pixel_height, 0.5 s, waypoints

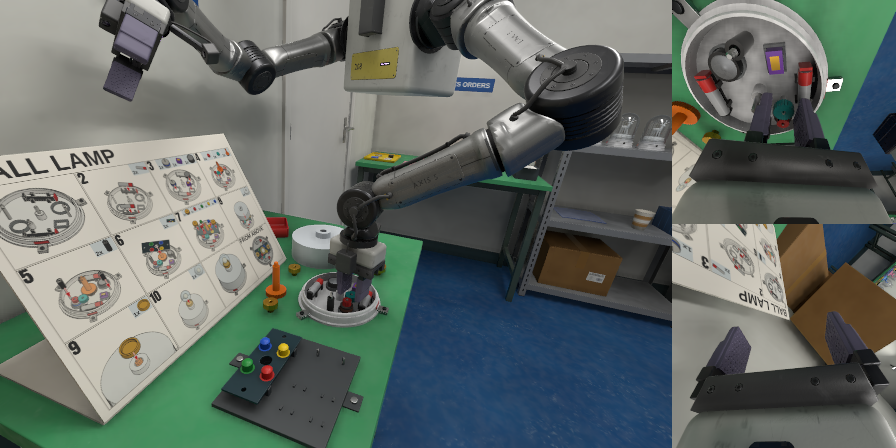R -307 -23 507, -2 76 -65, 63 -50 -60, 94. L 57 337 530, 0 100 0, 82 0 -57, 30. Base. Camera 380, 2 36 93, 100 -7 0

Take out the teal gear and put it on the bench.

R125069403 L352290038500500500490 B500500500
